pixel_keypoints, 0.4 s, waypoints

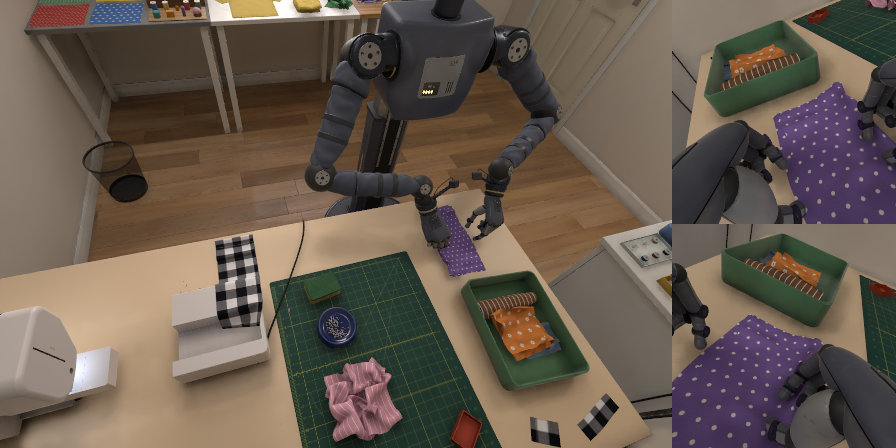R 352 58 1119, 24 49 84, 30 78 -54, 10, tips 16 29 123, 16 63 125, 6 44 72, -10 41 65, -22 40 58. L 468 25 1137, -40 61 68, -25 -79 56, 22, tips 15 -21 124, 15 -73 125, 6 -43 74, -10 -40 66, -22 -39 59. Base. Camera 1677, 8 -58 -81

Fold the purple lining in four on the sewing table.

R600500501597519504602532499t499499501i499502501m500500500r500500500l500500500 L659476500632504497636515502t500500500i500500500m500500500r500500500l500500500 B500500500
